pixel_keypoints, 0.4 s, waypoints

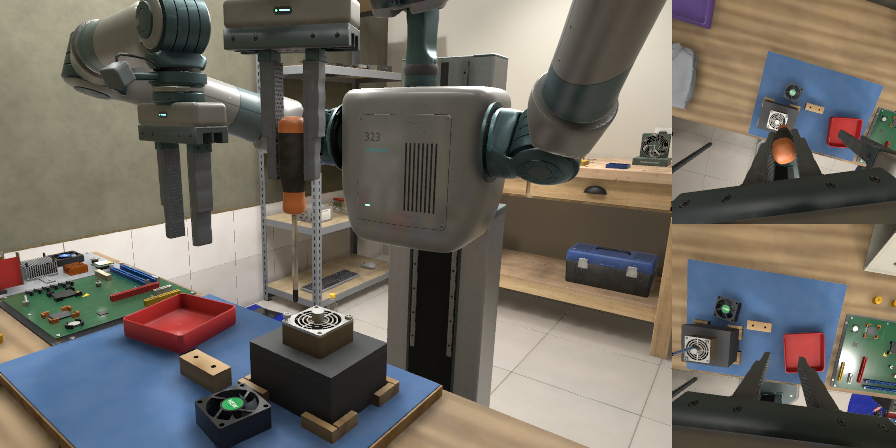R -196 10 645, 0 97 23, -77 -15 62, 50. L -44 -59 516, 0 98 22, -96 -6 26, 29. Base. Camera 340, 0 -97 -23

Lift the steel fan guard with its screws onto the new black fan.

R346374500368517500338504501 L471237499470414505475416495 B501500500
